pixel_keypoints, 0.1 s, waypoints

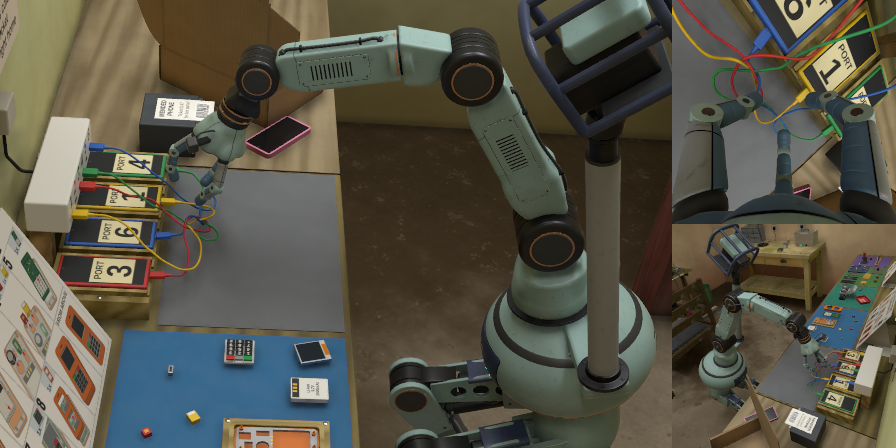R -250 -71 1903, -49 72 50, -39 -69 61, 55, tips 0 -36 147, 31 18 147, -31 18 147. Base. Camera 1227, 9 -79 -61

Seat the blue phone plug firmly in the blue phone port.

R372370486368475488360435495t500500500i500500500m500500500 B500500500
